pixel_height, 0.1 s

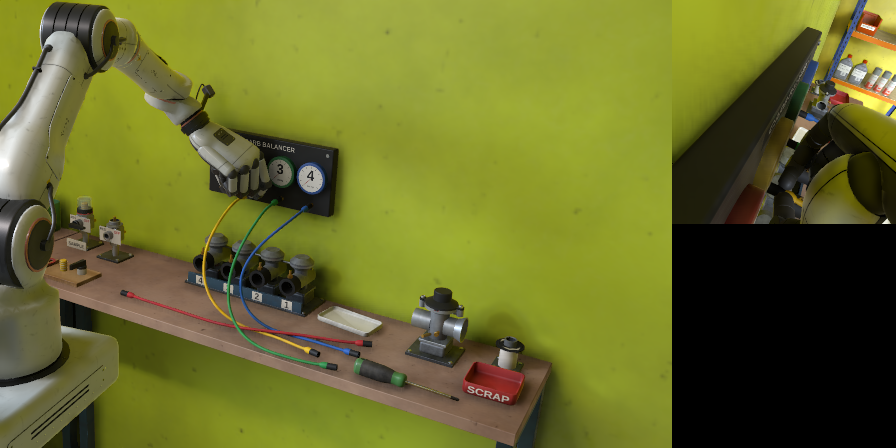R -164 507 1652, 14 94 30, 90 0 -43, 0, tips 23 53 154, 26 78 157, 9 64 89, -15 61 79, -31 60 72. Base. Camera 724, 2 32 95, 100 -7 0

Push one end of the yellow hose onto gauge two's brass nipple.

R246196218500500500501t505523487i505477484m500500500r500501500l501499500 B500500500
